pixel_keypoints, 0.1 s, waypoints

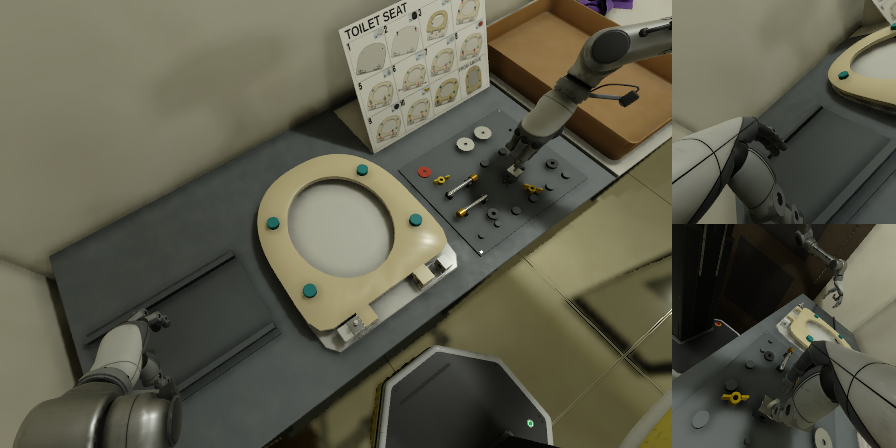R 427 -147 769, 5 46 89, -79 56 -25, 7, tips 16 34 134, 17 67 136, 7 47 80, -11 43 71. L -297 222 585, 5 45 89, 40 81 -43, 83, tips 10 -1 134, 25 -101 135, 7 -101 136, -11 -43 71. Base. Camera 711, -4 -46 -89

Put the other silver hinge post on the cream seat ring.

R707358532685406529676417527t500500500i500500500m500500500r500500499 L287674500334736498324645502t500500500i501499500m500500500r500500500 B500500500
